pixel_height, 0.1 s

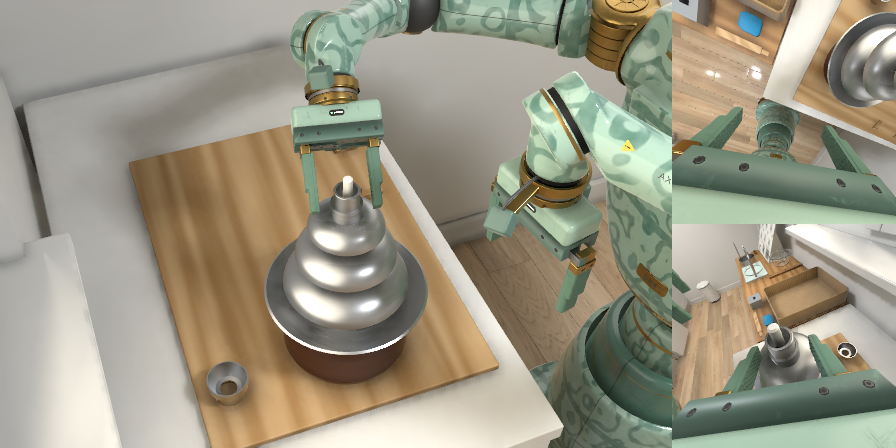R 15 757 735, 12 53 -84, -99 1 -13, 66. L 220 731 614, 0 100 0, -52 0 86, 110. Base. Camera 1045, 0 74 68, 100 0 0

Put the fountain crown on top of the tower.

R333170300 L530262313 B500500500
